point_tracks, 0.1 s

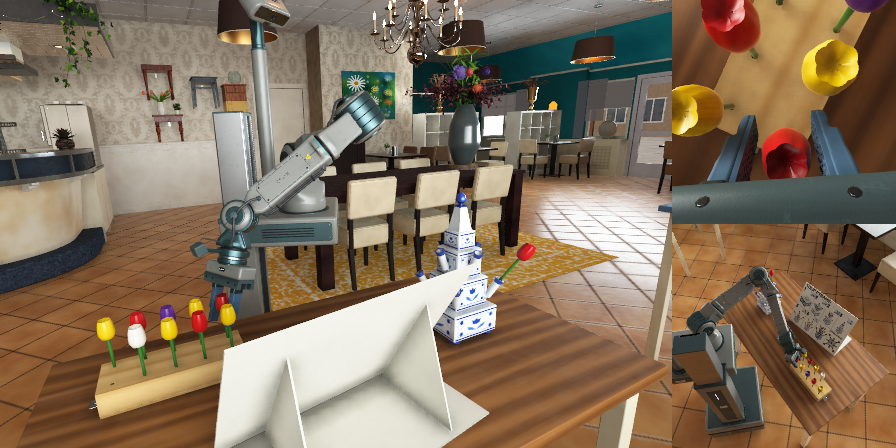R -248 205 809, -17 98 -5, -83 -11 55, 42. Base. Camera 487, -4 -97 -24
0: (230.6, 262.7, 0.815)
1: (230.2, 321.1, 0.792)
2: (211.4, 313.9, 0.826)
base: (0.000, 0.000, 0.000)

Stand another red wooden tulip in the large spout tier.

0: (230.6, 262.7, 0.815)
1: (226.9, 319.9, 0.798)
2: (214.5, 315.2, 0.820)
